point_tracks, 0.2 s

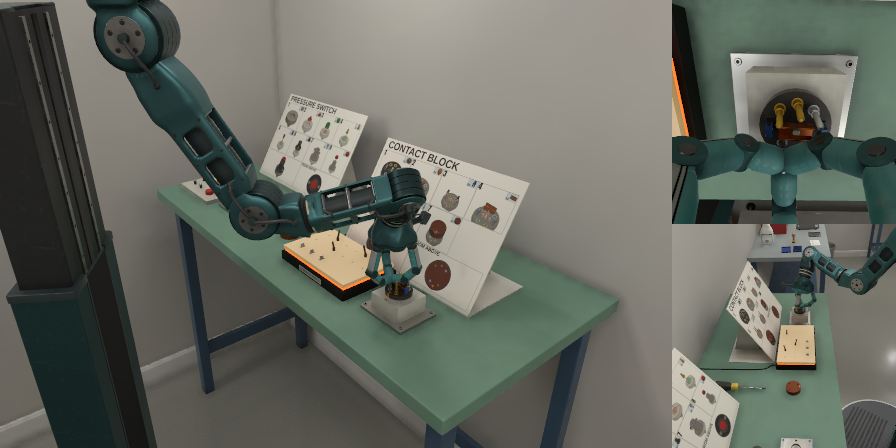R 113 120 1076, 1 90 43, 15 42 -89, 0, tips 0 -8 135, 7 4 135, -8 4 135. Base. Camera 650, -1 -90 -43
0: (391.7, 228.8, 1.025)
1: (388.6, 278.7, 1.085)
2: (390.9, 283.7, 1.067)
3: (0.000, -0.008, 0.135)
4: (0.007, 0.004, 0.135)
5: (-0.008, 0.004, 0.135)
base: (0.000, 0.000, 0.000)

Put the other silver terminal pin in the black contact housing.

0: (391.6, 233.2, 1.029)
1: (388.4, 282.6, 1.089)
2: (390.7, 287.7, 1.072)
3: (0.000, -0.002, 0.131)
4: (-0.003, -0.002, 0.129)
5: (0.000, -0.001, 0.129)
